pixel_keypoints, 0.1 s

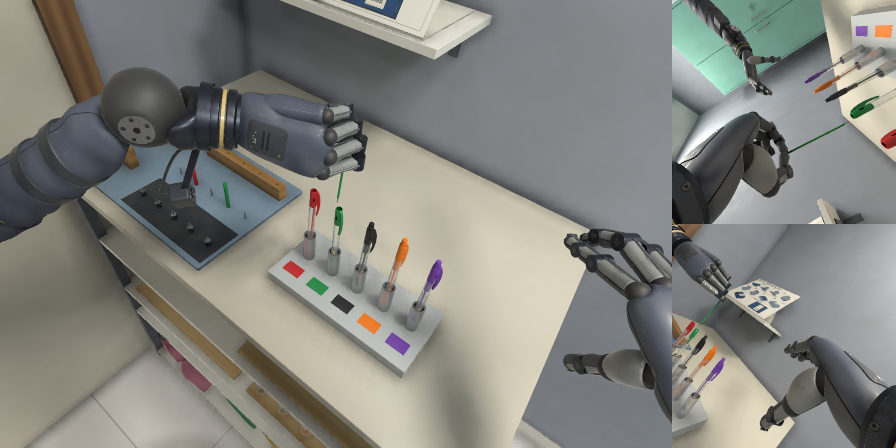R 232 76 385, -10 -7 99, 1 -100 -7, 96, tips 15 -12 123, 21 106 124, 4 106 125, -13 107 122, -28 104 102. L 21 -103 470, 69 -33 64, -69 -57 44, 0, tips 17 -38 106, 20 -51 108, 7 -44 70, -9 -41 62, -21 -40 56. Base. Camera 553, 8 -68 -72

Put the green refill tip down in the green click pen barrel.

R861687501t500500500i500500500m500500500r500500500l500500500 L436406501511364499523375498t500498499i500502498m500500500r500500501l500500500 B500500500
